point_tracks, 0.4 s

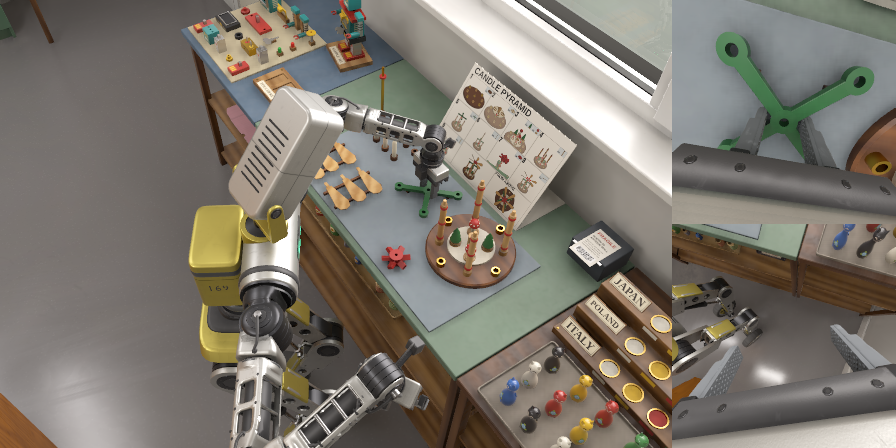R 117 328 1291, 20 35 92, 87 36 -33, 110. L 277 -104 1957, 4 62 78, 52 66 -55, 41. Base. Camera 1508, -4 -62 -78
0: (386.6, 381.6, 1.181)
1: (365.1, 374.8, 1.313)
2: (424.6, 404.3, 1.270)
10: (430.4, 160.2, 1.863)
11: (433.7, 194.6, 1.940)
12: (421.4, 181.8, 1.974)
base: (0.000, 0.000, 0.000)

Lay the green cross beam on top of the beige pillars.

10: (431.3, 156.5, 1.851)
11: (433.5, 190.3, 1.930)
12: (423.2, 179.5, 1.958)
